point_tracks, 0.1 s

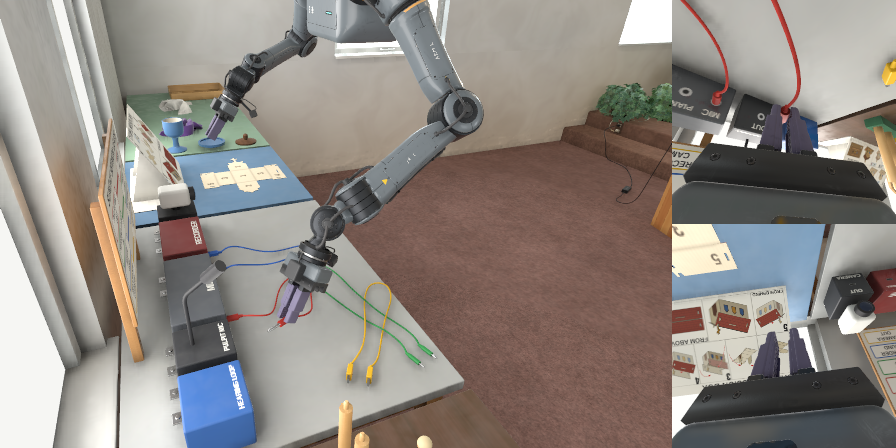R -419 -301 1466, -52 84 16, 46 44 -77, 18. L -99 188 902, -39 92 5, 72 35 -60, 12. Base. Camera 699, 2 -87 -49
0: (227.8, 102.2, 1.446)
1: (209.3, 132.1, 1.481)
2: (212.0, 135.2, 1.451)
10: (309.7, 260.8, 0.895)
11: (292.1, 317.4, 0.892)
12: (282.0, 310.1, 0.911)
base: (0.000, 0.000, 0.000)

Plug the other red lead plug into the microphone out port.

0: (227.8, 102.2, 1.446)
1: (209.2, 132.1, 1.480)
2: (211.9, 135.2, 1.451)
10: (310.0, 268.3, 0.877)
11: (284.1, 320.6, 0.887)
12: (279.8, 314.7, 0.902)
